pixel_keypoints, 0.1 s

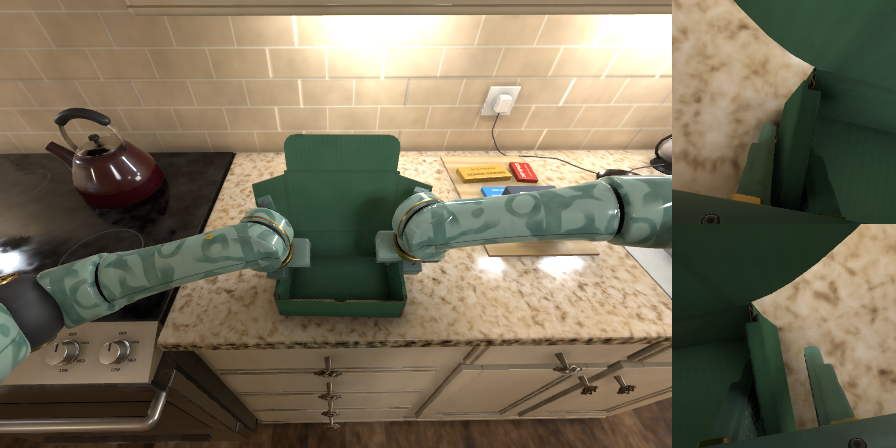R 127 73 588, 2 34 94, 100 -1 -1, 32. L -100 79 606, 3 27 96, 100 -1 -3, 14. Base. Head 0 46. Camera 512, 0 -70 -72

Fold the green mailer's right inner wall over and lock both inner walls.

R574528502549551502571551502 L440554522458562520446562520 B500500500
